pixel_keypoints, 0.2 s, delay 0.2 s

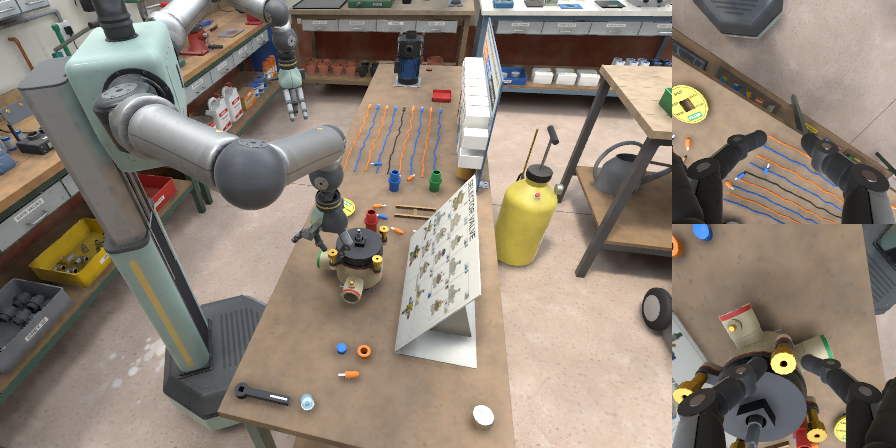R -10 67 989, 5 75 66, -86 -31 41, 32, tips 0 -26 145, 23 102 130, 0 24 146, -23 100 131. L -152 -414 1364, 5 75 66, -28 -62 73, 32, tips 0 26 145, 23 -103 129, 0 -24 147, -23 -100 131. Base. Camera 857, -5 -76 -65

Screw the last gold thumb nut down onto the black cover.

R492487505503542508488536500t500504501i500501500m500496500r500503498 L453276500455321503458332497t500500500i500500500m500500500r500497497 B500500500
